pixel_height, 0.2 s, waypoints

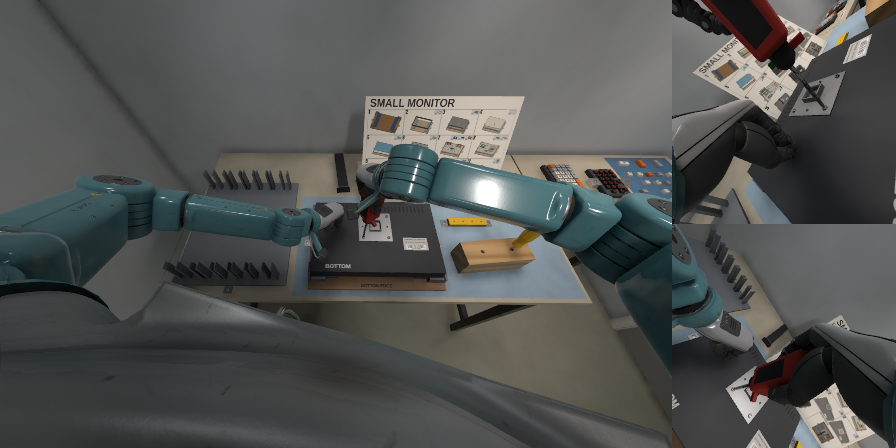R 77 437 335, 10 99 3, -28 0 96, 37, tips 10 19 124, 21 69 125, 4 74 125. L 0 595 363, 13 98 16, -61 21 -76, 0, tips 13 -43 123, 21 -48 125, 4 -50 125. Base. Head 16 58. Camera 662, 0 85 53, 100 0 0

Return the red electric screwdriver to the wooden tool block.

R369202219499504500485t519533490i498486496m499486496 L335226061500500500500t503497500i500501499m500502499 B500500500
